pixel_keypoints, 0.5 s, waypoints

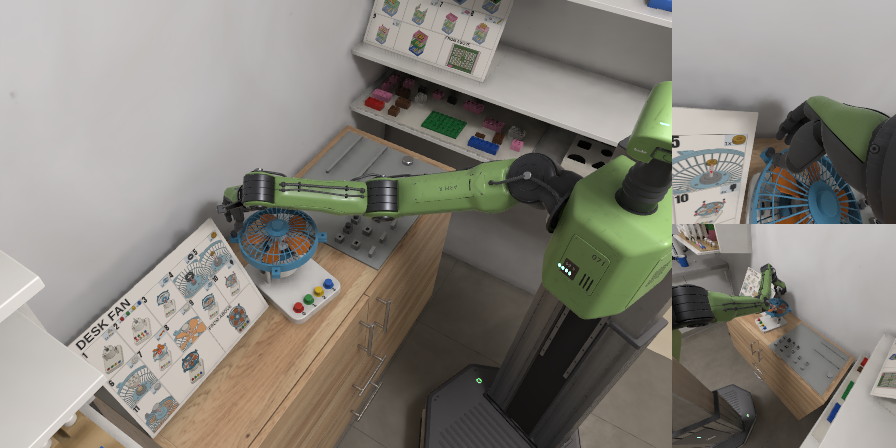R -251 -5 1367, -15 69 70, -42 -69 59, 22, tips 15 28 124, 25 65 125, 6 66 125, -10 41 59. Base. Camera 2041, 1 -67 -74

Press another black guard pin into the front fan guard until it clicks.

R406438489408502488402481492t500500501i499501500m500501501r500499506 B500500500
